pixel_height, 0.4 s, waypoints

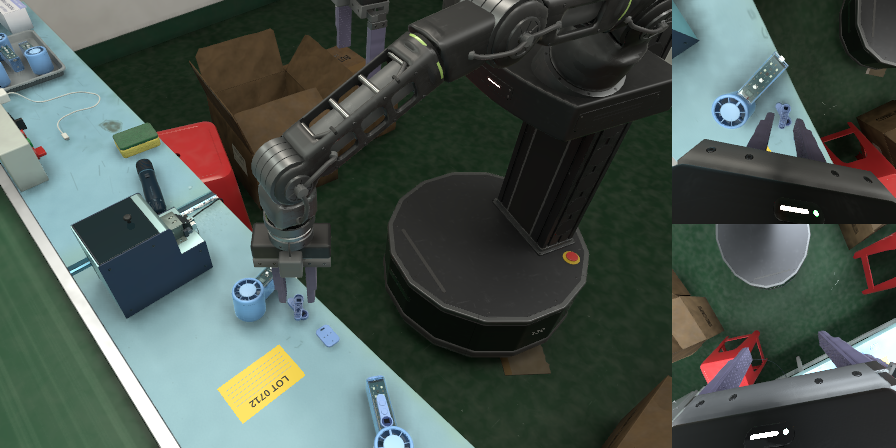R 38 468 810, 0 100 0, 38 0 -92, 110. L -62 694 478, 0 100 0, 100 0 0, 34. Camera 746, 0 74 67, 100 0 0

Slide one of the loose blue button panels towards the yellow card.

R357056279500500500500 L296293050500500500500
